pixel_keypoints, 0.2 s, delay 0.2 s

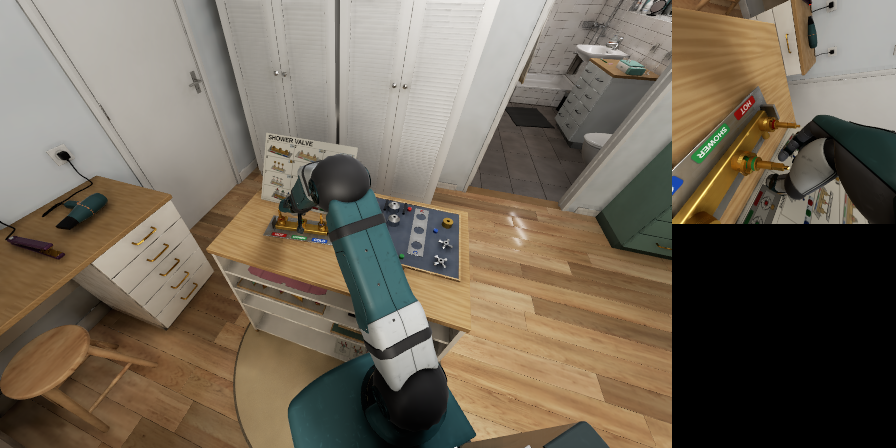R -147 -46 988, 31 17 94, -91 -23 34, 13, tips 15 27 125, 15 66 125, 6 44 74. Base. Head -21 46. Camera 774, -1 -70 -71

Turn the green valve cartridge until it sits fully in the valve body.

R446470500464482502459481498t500507500i500494500m500500500 B500500500
